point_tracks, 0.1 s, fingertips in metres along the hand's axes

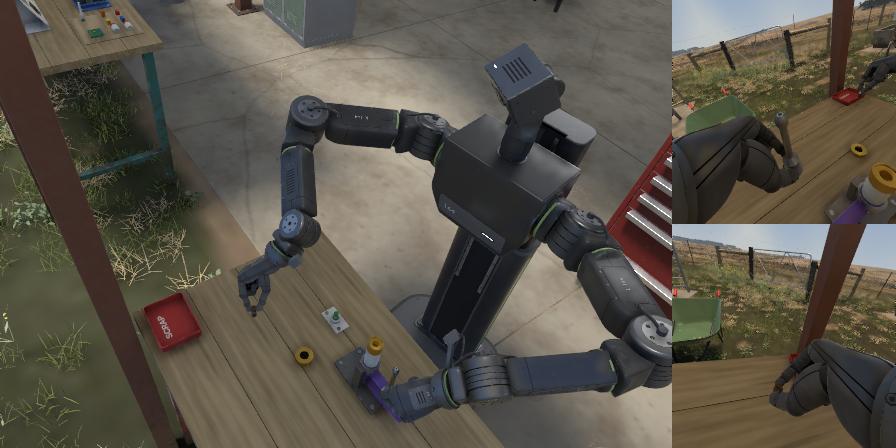R -182 180 1127, -6 96 26, -100 -4 -9, 3, tips 12 26 104, 14 46 106, 6 37 55, -8 35 49, -18 34 44. L 102 310 956, -27 27 92, 90 -25 34, 7, tips 12 -26 104, 13 -52 105, 6 -38 53, -8 -36 47, -18 -35 43. Base. Camera 1930, 9 -67 -73
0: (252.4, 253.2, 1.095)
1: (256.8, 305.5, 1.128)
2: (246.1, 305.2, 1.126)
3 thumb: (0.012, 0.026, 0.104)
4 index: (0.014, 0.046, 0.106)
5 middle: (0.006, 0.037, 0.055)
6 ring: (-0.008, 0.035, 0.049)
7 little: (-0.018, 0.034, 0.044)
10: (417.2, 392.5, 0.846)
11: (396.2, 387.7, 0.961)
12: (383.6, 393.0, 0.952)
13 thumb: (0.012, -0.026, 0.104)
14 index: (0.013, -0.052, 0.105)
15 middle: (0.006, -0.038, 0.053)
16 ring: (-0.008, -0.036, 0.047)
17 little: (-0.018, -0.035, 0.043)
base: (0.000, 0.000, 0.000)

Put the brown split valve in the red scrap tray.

0: (225.9, 250.4, 1.121)
1: (226.1, 302.0, 1.151)
2: (217.1, 300.8, 1.151)
3 thumb: (0.013, 0.034, 0.102)
4 index: (0.015, 0.037, 0.103)
5 middle: (0.006, 0.038, 0.055)
6 ring: (-0.008, 0.034, 0.050)
10: (417.3, 392.6, 0.846)
11: (394.6, 388.4, 0.960)
12: (385.2, 392.3, 0.953)
13 thumb: (0.013, -0.037, 0.101)
14 index: (0.015, -0.041, 0.101)
15 middle: (0.005, -0.037, 0.054)
16 ring: (-0.009, -0.037, 0.047)
17 little: (-0.018, -0.034, 0.043)
